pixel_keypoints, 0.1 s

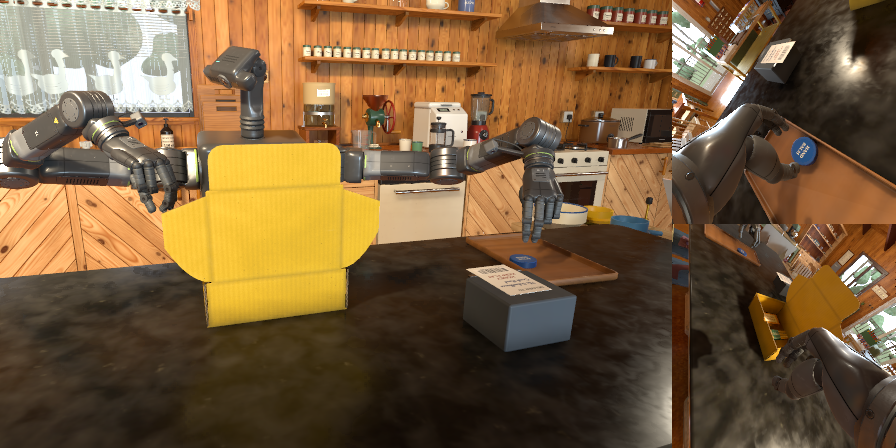R -337 -36 870, 15 97 20, 91 -6 -40, 21, tips 15 29 125, 24 64 125, 6 65 125, -10 40 66, -21 39 59. L 413 16 983, -1 97 26, 25 -25 94, 54, tips 15 -13 124, 24 -81 125, 6 -82 125, -10 -41 66, -22 -39 59. Base. Camera 353, 1 -96 -27

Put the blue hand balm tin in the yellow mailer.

R308376500316471499330469501t500501499i500500500m500500500r500500500l500500500 L695436503683510510694527496t500507500i500493500m500494500r500500499l500500499 B500500500
